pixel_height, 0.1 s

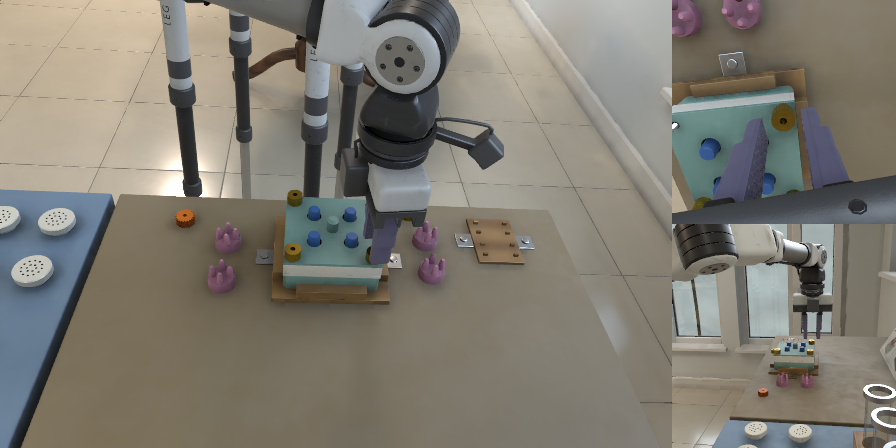R 77 405 400, 1 100 1, 14 0 -99, 27. Base. Camera 489, 6 69 72, 100 -8 0

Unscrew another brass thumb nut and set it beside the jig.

R375249068500500500500
